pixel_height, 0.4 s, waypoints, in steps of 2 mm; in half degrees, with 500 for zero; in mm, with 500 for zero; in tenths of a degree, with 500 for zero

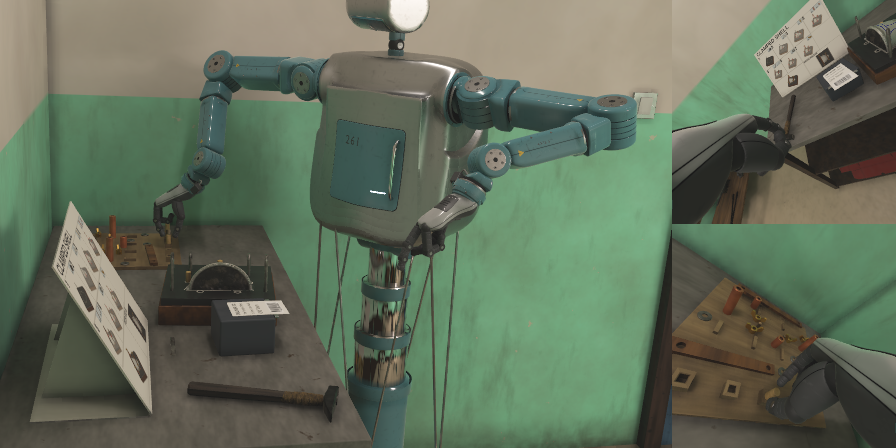R -410 639 2210, 0 100 0, -97 0 23, 10, tips 15 28 124, 16 64 126, 6 44 74. L 211 483 1555, 0 100 0, 83 0 55, 0, tips 33 -78 95, 29 -110 121, 5 -40 64. Base. Camera 1535, 2 26 97, 100 -6 0

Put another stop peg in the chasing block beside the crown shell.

R167235443500500501490t500507500i501491500m500500500 L431263526t500500500i500500500m500500500 B500500500
